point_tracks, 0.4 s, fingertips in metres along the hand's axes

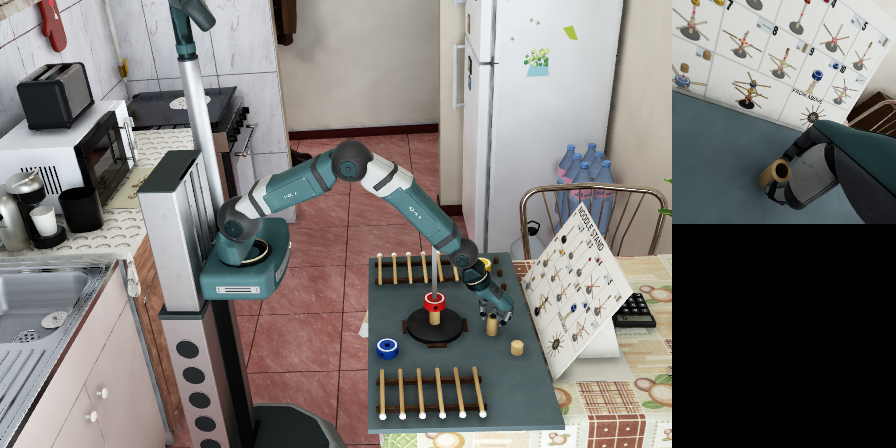R 411 252 1781, -3 74 68, 89 33 -31, 13, tips 15 26 124, 15 64 125, 6 44 67. Base. Camera 1192, -8 -87 -50
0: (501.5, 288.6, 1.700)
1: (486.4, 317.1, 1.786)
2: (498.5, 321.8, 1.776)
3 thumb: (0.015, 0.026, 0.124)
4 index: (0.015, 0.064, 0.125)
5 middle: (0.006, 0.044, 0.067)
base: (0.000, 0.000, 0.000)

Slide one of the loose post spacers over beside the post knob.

0: (504.3, 288.0, 1.689)
1: (491.3, 317.5, 1.774)
2: (498.8, 320.4, 1.768)
3 thumb: (0.016, 0.035, 0.122)
4 index: (0.017, 0.056, 0.123)
5 middle: (0.006, 0.044, 0.063)
